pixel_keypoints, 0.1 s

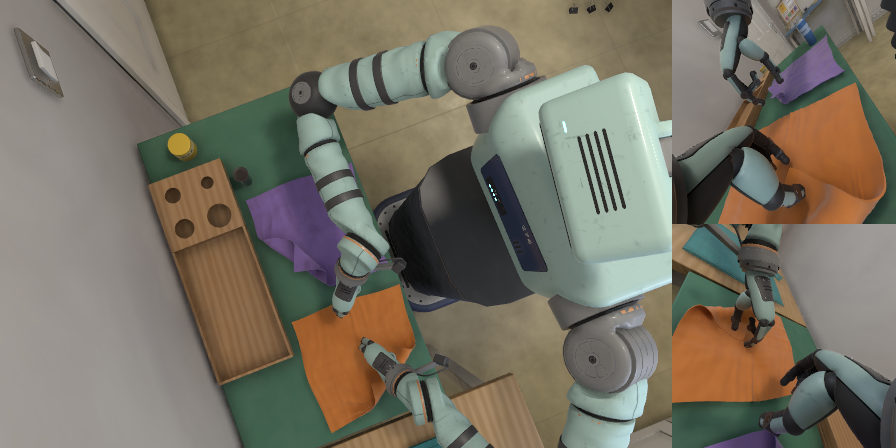R 20 151 1086, 0 10 99, -41 91 -9, 26, tips 13 13 105, 12 66 105, 5 37 63. L 82 268 1128, -5 7 100, 82 57 0, 18, tips 12 -18 104, 13 -61 106, 5 -37 63. Base. Camera 1165, 0 -11 -99

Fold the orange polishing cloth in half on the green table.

R510611500512594500504620500t500500500i500500500m500500500 L544700503545692503529676503t501501501i500500500m500500500 B500500500
